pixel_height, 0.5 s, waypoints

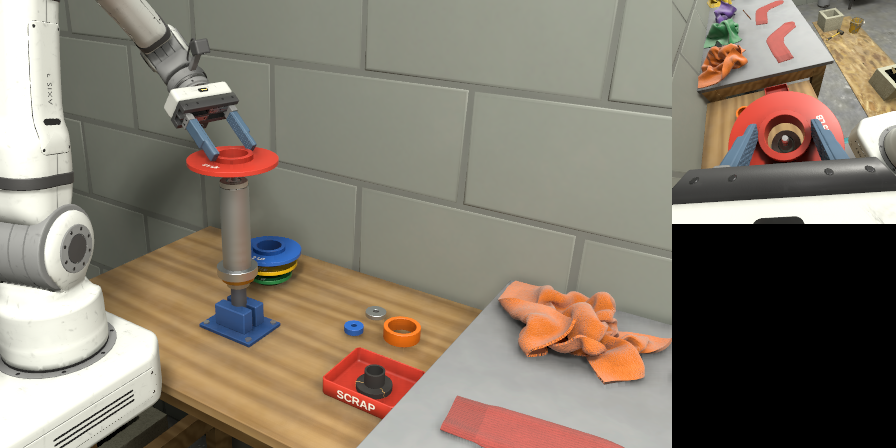R -167 303 1048, 57 62 -54, -69 0 -72, 67. Camera 643, 1 38 92, 100 -2 0

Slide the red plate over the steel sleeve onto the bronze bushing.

R230155326500501500490
